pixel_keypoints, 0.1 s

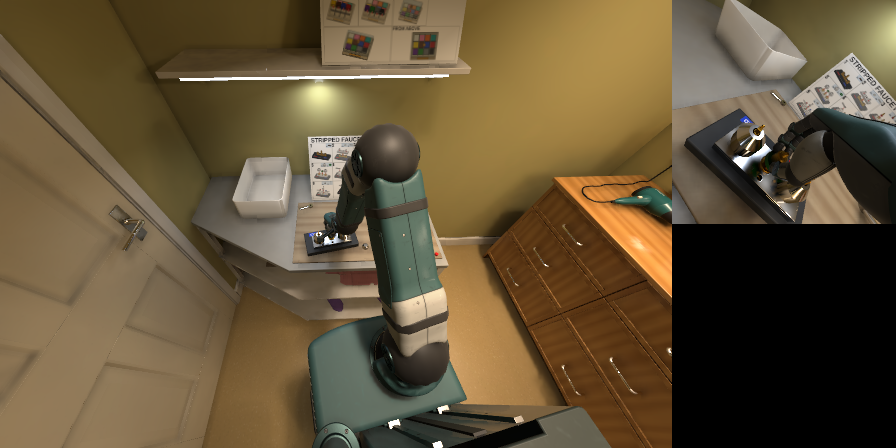R -20 35 911, -1 59 81, -31 -77 56, 12, tips 14 33 124, 24 60 124, 6 59 123. Base. Head -12 52. Camera 821, 0 -62 -78

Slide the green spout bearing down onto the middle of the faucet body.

R494486508494517510493511502t503516495i499493498m500495499
